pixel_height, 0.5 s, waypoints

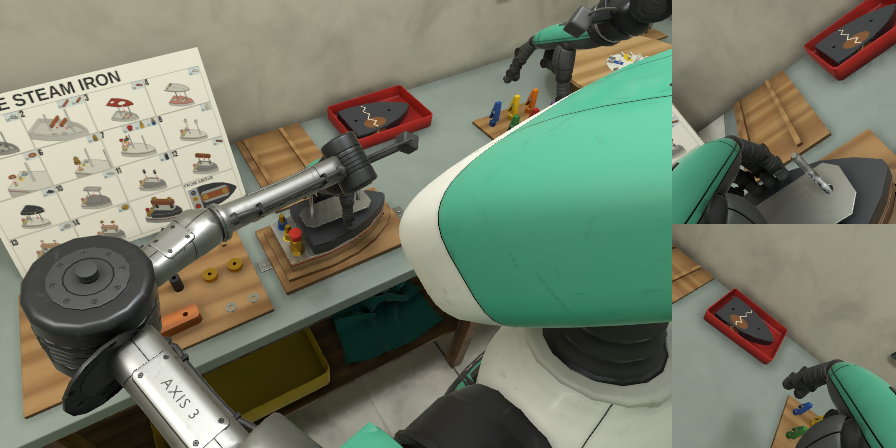R 322 413 652, 0 100 1, -45 -1 89, 96, tips 15 -12 123, 24 106 124, 6 106 125, -10 40 66, -21 40 59. L -10 571 552, 7 100 5, 44 1 -90, 71, tips 15 -4 124, 21 -88 126, 4 -91 125, -13 -88 121, -28 -89 109. Base. Camera 655, -1 75 67, 100 2 0

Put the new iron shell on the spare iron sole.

R536091242t501499500m500500500r500500500l500500500 L336205083500500500474t502480499i499509500m500506500r500500500l501499500 B500500500
